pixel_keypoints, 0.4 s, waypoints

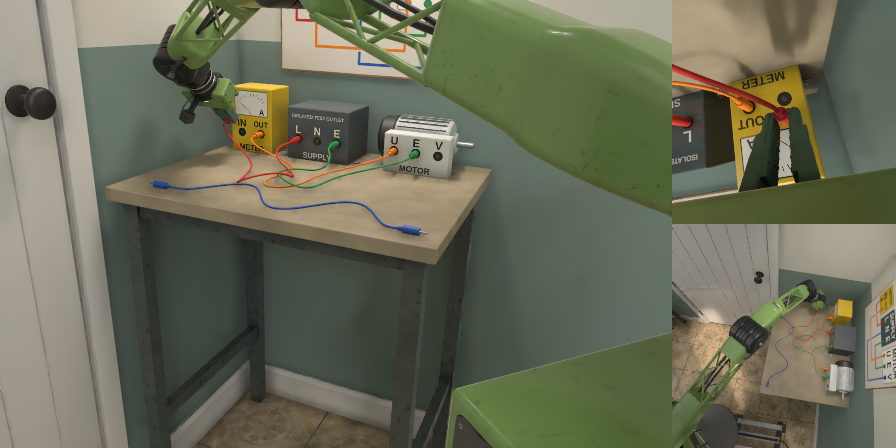R -250 -249 1347, 27 39 88, -92 -17 36, 12. Base. Camera 336, 3 -93 -35

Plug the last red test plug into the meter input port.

R376321515402364515395364512 B500500500
